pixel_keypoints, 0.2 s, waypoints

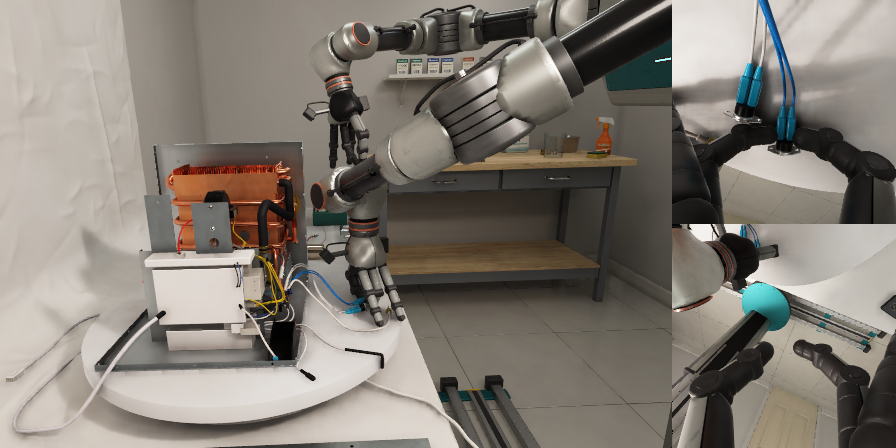R 50 -148 989, 27 96 2, -36 8 93, 18, tips 0 -19 145, 23 100 131, 0 17 147, -23 100 131. L 58 161 906, 3 97 24, -43 -21 88, 11, tips 0 17 128, 23 -98 133, 0 -13 130, -23 -98 133. Base. Camera 475, -3 -97 -26

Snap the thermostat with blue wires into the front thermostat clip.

R507322500525396497517403503t500500500i500503497m500500500r500503497 L527529497525611493530616504t500493497i500507505m500511494r500507505 B500500500
